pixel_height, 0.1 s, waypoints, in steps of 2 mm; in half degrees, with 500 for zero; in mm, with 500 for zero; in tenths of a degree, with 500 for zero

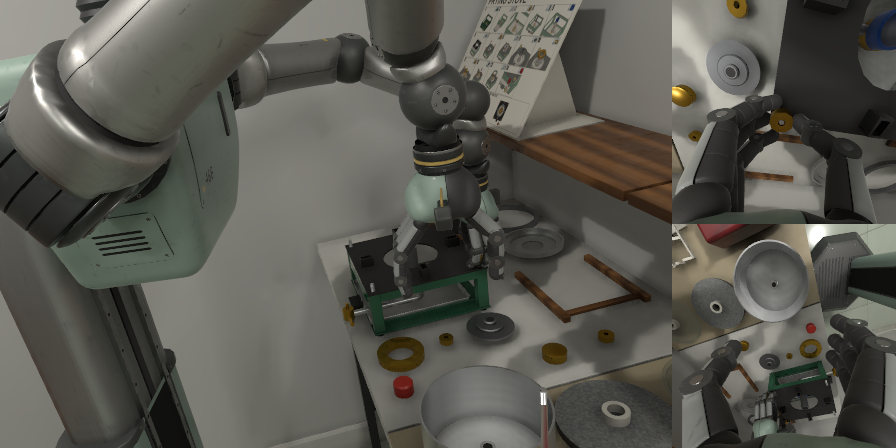R 91 355 626, 0 100 0, -100 0 8, 99, tips 0 -59 145, 23 58 147, 0 58 147, -23 58 147. L 201 524 975, 0 100 0, -28 0 96, 22, tips 0 18 144, 23 -12 144, 0 -22 147, -23 -12 145. Base. Camera 1448, -7 38 92, 99 17 0

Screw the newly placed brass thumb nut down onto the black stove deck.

R449272547502500500501t500500500i500500500m500500500r500500500 L478255462500579500486t500489496i500500500m500511497r500500500 B500500500
